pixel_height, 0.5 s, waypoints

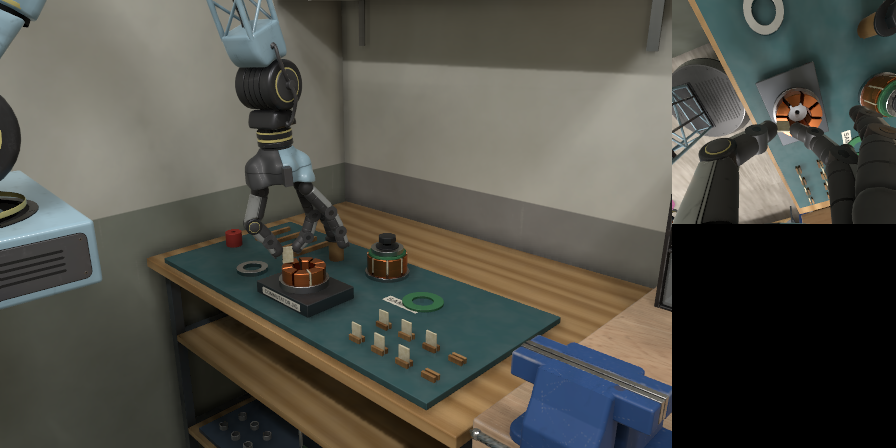R -96 375 1013, 5 100 2, 94 -6 34, 15, tips 0 -21 176, 30 94 177, 0 17 178, -30 94 176. Camera 497, -1 32 95, 100 3 0

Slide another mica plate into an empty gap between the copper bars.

R285244118500500500485t500506498i500500500m500492497r500500500
